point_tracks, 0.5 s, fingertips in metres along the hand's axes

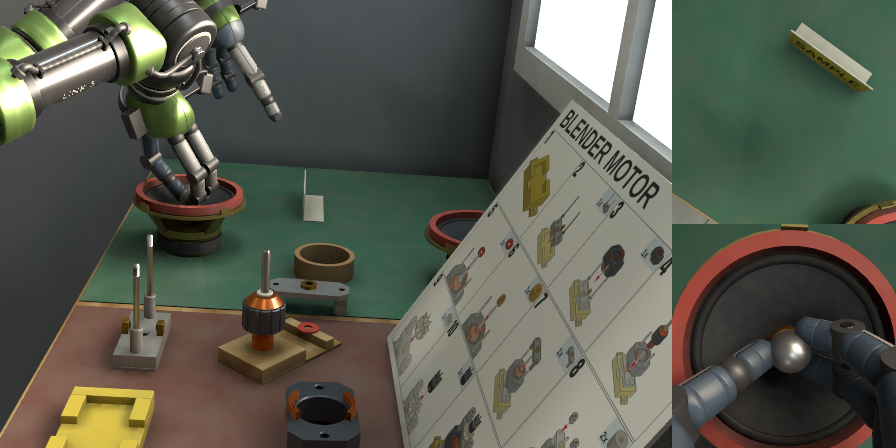R -183 -39 1110, 21 81 54, 80 18 -58, 11, tips 0 -13 143, 12 15 146, -12 16 146. L -123 -174 1250, 30 79 53, 52 33 -79, 126, tips 0 78 144, 12 -76 145, -12 -77 145. Base. Camera 437, 7 -93 -35
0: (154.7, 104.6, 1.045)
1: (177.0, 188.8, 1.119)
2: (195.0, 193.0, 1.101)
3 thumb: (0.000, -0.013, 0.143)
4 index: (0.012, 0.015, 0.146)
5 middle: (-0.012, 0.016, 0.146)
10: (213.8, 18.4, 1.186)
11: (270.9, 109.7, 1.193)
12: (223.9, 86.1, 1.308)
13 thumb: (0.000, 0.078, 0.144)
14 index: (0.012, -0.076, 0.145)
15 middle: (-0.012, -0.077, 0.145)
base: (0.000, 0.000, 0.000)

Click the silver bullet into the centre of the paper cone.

0: (155.1, 104.2, 1.044)
1: (179.5, 189.8, 1.115)
2: (191.3, 192.5, 1.103)
3 thumb: (0.000, 0.020, 0.122)
4 index: (0.012, -0.015, 0.131)
5 middle: (-0.012, -0.014, 0.131)
10: (215.3, 19.2, 1.188)
11: (272.1, 110.4, 1.195)
12: (225.2, 86.9, 1.310)
13 thumb: (0.000, 0.077, 0.144)
15 middle: (-0.012, -0.076, 0.146)
